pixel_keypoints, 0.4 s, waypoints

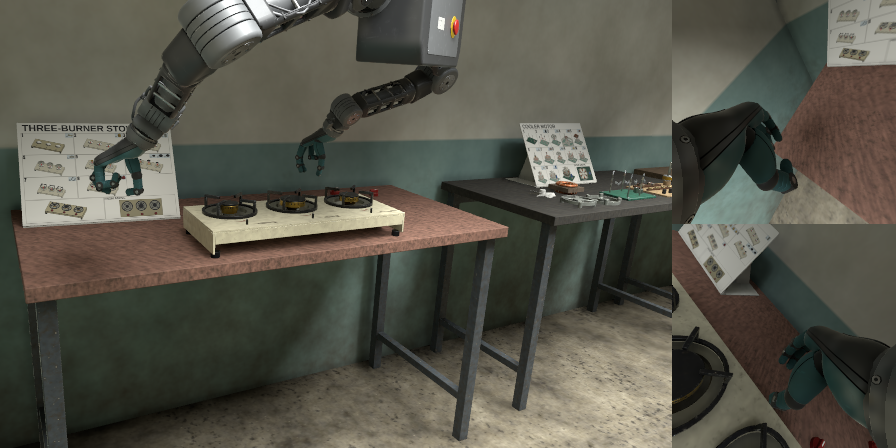R -78 -166 1774, -8 95 29, -80 -24 55, 47, tips 15 16 124, 24 78 125, 7 78 125, -10 40 66. L -471 -59 1250, -6 96 28, 100 7 -2, 18, tips 17 -24 106, 17 -71 107, 6 -43 74, -10 -40 66. Base. Camera 490, 6 -96 -27

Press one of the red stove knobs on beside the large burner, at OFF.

R503357569508414565493408571t500499500i500501500m500501500r500500500 L281376500293459500272456500t500500500i500500500m500500499r500500500 B500500500
